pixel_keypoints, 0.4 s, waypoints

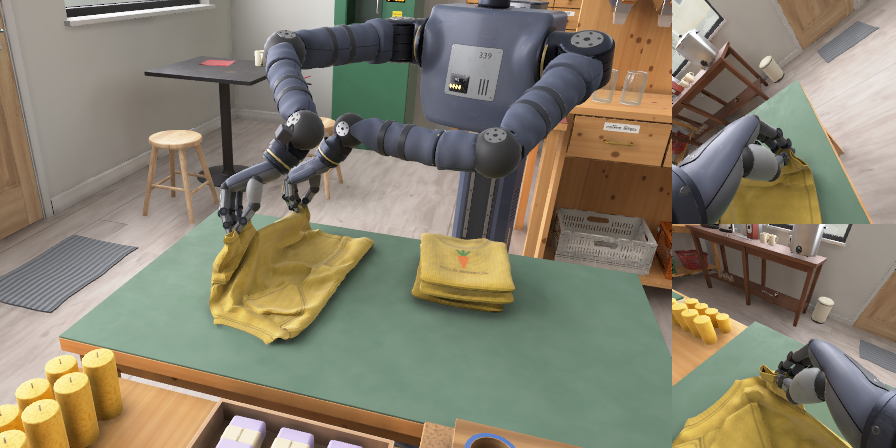R -180 11 1019, -9 100 -1, -99 -8 9, 0, tips 18 50 120, 23 60 127, 4 51 123, -13 49 122, -28 51 109. L -77 -40 1290, -3 91 42, 99 9 -12, 0, tips 13 -50 120, 25 -54 125, 4 -57 127, -12 -47 121, -27 -51 109. Base. Camera 583, 3 -90 -43

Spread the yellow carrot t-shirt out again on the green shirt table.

R408411500408508500397506500t501522487i497476490m501494496r500500500l500500500 L467400500470473500462472500t506479488i494517492m501513494r500502499l500499500 B500500500
